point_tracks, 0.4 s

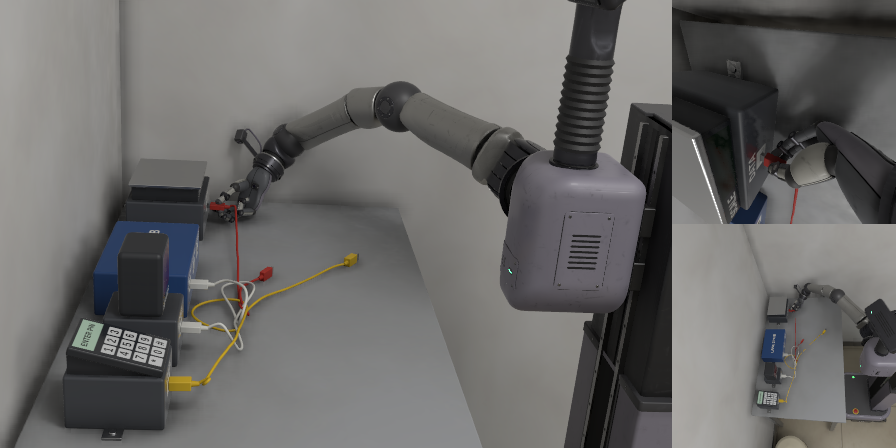R -222 -36 1786, -62 26 -74, -9 91 40, 3, tips 12 32 104, 19 48 105, 6 48 105, -8 36 47. Base. Camera 649, 6 -93 -35
0: (261.8, 189.4, 1.874)
1: (219.2, 198.5, 1.781)
2: (218.7, 209.8, 1.791)
3: (0.012, 0.032, 0.104)
4: (0.019, 0.048, 0.105)
5: (0.006, 0.048, 0.105)
6: (-0.008, 0.036, 0.047)
base: (0.000, 0.000, 0.000)

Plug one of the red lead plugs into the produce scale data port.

0: (257.2, 188.6, 1.870)
1: (214.3, 198.1, 1.778)
2: (213.9, 207.8, 1.786)
3: (0.022, 0.074, 0.073)
4: (0.016, 0.025, 0.093)
5: (0.003, 0.025, 0.090)
6: (-0.008, 0.037, 0.047)
